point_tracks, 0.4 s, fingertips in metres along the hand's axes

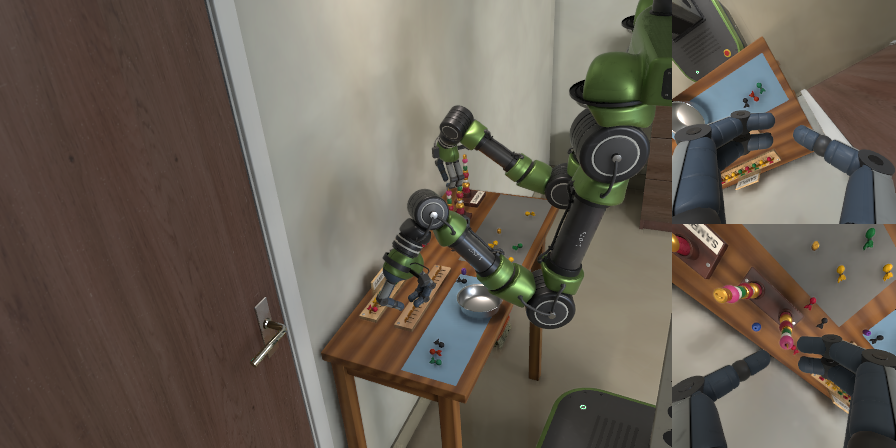R 346 -122 1870, 14 85 51, 30 45 -84, 26, tips 0 -22 129, 12 21 130, -12 21 130. L 159 183 1350, 15 85 51, -89 33 -30, 18, tips 0 18 129, 12 -17 130, -12 -18 130. Base. Camera 1880, -15 -85 -51
0: (446.0, 147.4, 1.809)
1: (444.6, 180.2, 1.889)
2: (451.5, 186.2, 1.851)
3 thumb: (0.000, -0.022, 0.129)
4 index: (0.012, 0.021, 0.130)
5 middle: (-0.012, 0.021, 0.130)
10: (401.7, 261.4, 1.289)
11: (399.3, 309.0, 1.345)
12: (414.1, 302.5, 1.356)
13 thumb: (0.000, 0.018, 0.129)
14 index: (0.012, -0.017, 0.130)
15 middle: (-0.012, -0.018, 0.130)
base: (0.000, 0.000, 0.000)

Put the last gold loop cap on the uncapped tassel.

0: (470.5, 131.5, 1.827)
1: (468.9, 164.7, 1.906)
2: (474.6, 170.2, 1.869)
3 thumb: (0.000, -0.021, 0.130)
4 index: (0.012, 0.020, 0.131)
5 middle: (-0.012, 0.020, 0.130)
10: (424.6, 243.2, 1.391)
11: (422.1, 287.3, 1.448)
12: (434.6, 282.4, 1.457)
13 thumb: (0.000, 0.017, 0.129)
14 index: (0.012, -0.016, 0.130)
15 middle: (-0.012, -0.016, 0.130)
